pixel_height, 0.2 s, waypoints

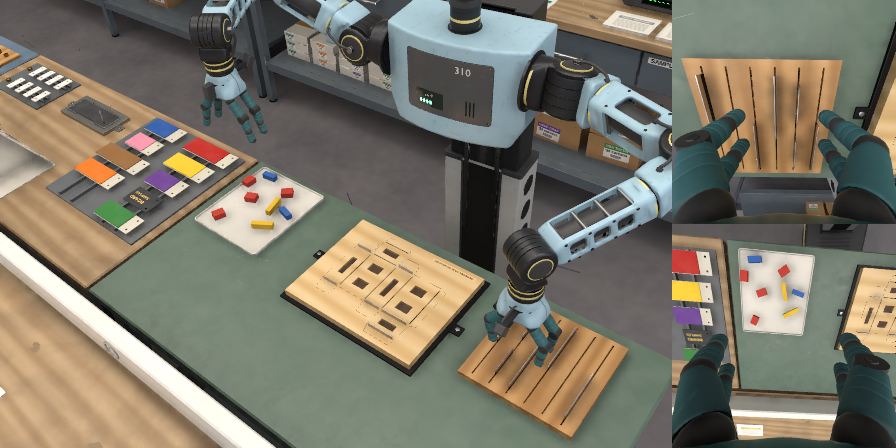R -307 829 1236, 0 100 0, 81 0 -58, 112, tips 19 -66 131, 19 66 131, -19 66 131, -19 -66 131. L 227 1032 768, 1 100 0, -76 0 65, 75, tips 18 44 131, 19 -48 131, -19 -48 131, -19 48 131. Base. Camera 1124, -7 68 73, 99 10 0

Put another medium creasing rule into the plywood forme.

R233123295500500500500 L506347063500500501479t500488500i500511500m500511500r500489500
